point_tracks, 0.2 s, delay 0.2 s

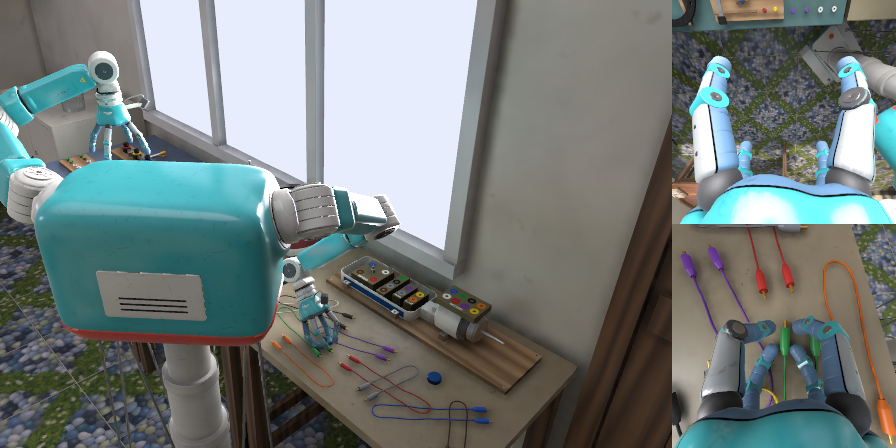R -24 316 1499, 40 90 -14, -88 42 23, 27, tips 0 -21 123, 22 0 123, 0 19 122, -19 0 122. L -567 -195 1467, -1 86 51, 100 4 -4, 126, tips 0 73 123, 73 0 123, 0 -73 123, -73 0 123. Base. Camera 1046, 2 -86 -50
0: (308.4, 299.7, 1.516)
1: (333.8, 337.9, 1.494)
2: (318.5, 344.5, 1.505)
3: (0.000, -0.021, 0.123)
4: (0.022, 0.000, 0.123)
5: (0.000, 0.019, 0.122)
6: (-0.019, 0.000, 0.122)
10: (109.7, 104.0, 1.406)
11: (145.9, 149.5, 1.464)
12: (90.9, 147.6, 1.470)
13: (0.000, 0.073, 0.123)
14: (0.073, 0.000, 0.123)
15: (0.000, -0.073, 0.123)
16: (-0.073, 0.000, 0.123)
base: (0.000, 0.000, 0.000)

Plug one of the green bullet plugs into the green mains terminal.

0: (308.4, 301.5, 1.518)
1: (332.3, 340.4, 1.497)
2: (319.9, 345.7, 1.505)
3: (0.000, -0.014, 0.123)
4: (0.015, 0.000, 0.123)
5: (0.000, 0.017, 0.124)
6: (-0.018, 0.000, 0.124)
10: (109.9, 104.1, 1.407)
11: (146.1, 149.5, 1.465)
12: (91.1, 147.6, 1.470)
